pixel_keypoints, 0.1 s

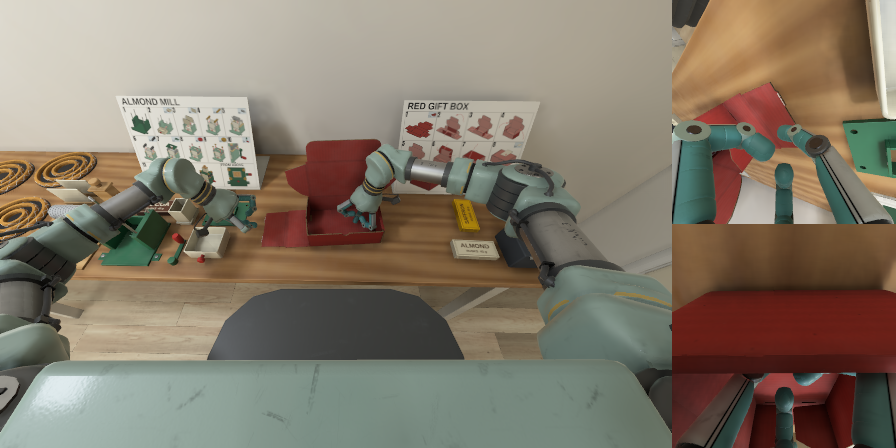R 66 -14 742, -23 57 79, -45 66 -60, 11, tips 0 3 145, 16 10 109, -16 10 109. L -255 0 689, 50 47 72, -86 33 38, 10, tips 0 0 147, 17 -9 108, -17 -9 109. Base. Head 0 55. Camera 617, 0 -57 -82

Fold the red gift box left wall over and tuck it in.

R530461514521490517516503507t500477510i500500500m500500500 L389476544416509541425503537t500500500i500500500m500500500 B500500500
